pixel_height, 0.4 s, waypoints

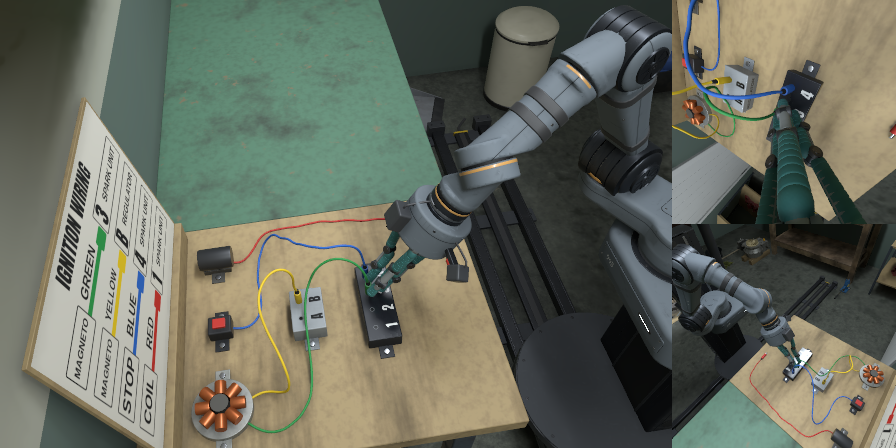R 25 817 529, -51 86 -8, 30 26 92, 14. Base. Camera 870, -4 78 63, 100 5 0

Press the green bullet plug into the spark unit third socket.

R375287039500500498493 B500500500
